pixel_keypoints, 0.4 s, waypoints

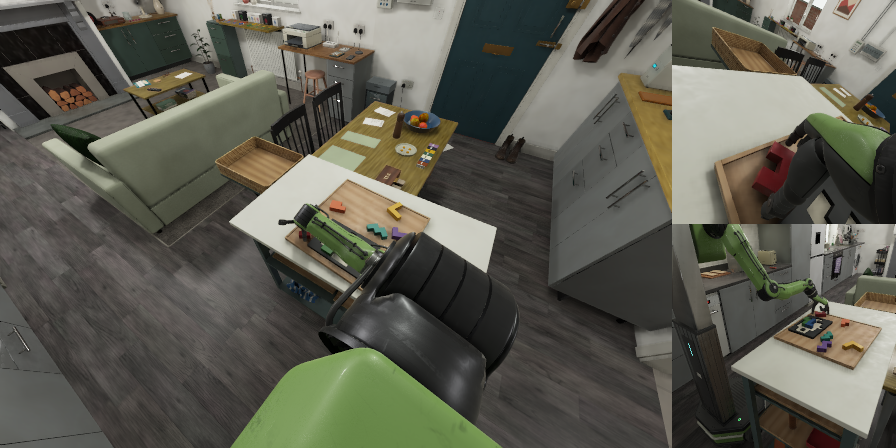R -121 16 905, -10 61 78, 1 -79 62, 60, tips 15 -4 124, 15 98 125, 6 43 74, -10 40 66. Base. Head -53 52. Camera 762, 0 -62 -78

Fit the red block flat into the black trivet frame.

R469476503468516507470495499t500512500i500488500m500500500r500500499 B500500500
